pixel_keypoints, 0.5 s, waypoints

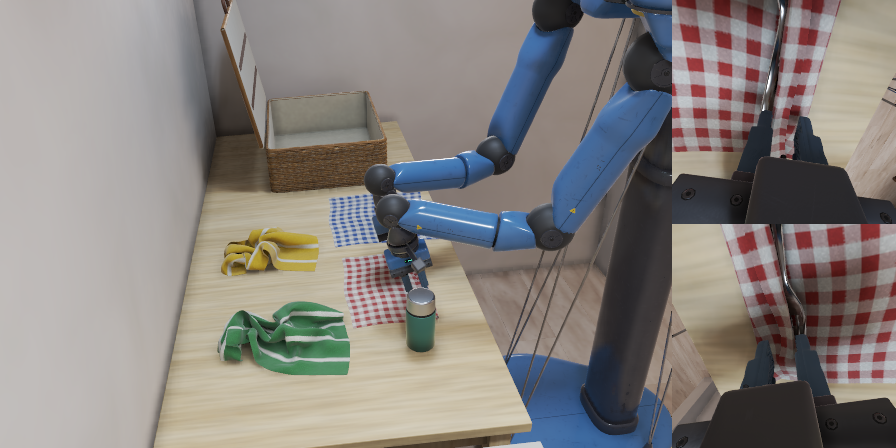R 170 77 1567, 30 80 51, -95 30 8, 24. L 189 154 1439, 30 81 51, 95 -30 -8, 24. Base. Camera 926, -6 -85 -52

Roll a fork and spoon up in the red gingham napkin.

R552485498 L566535499 B500500500
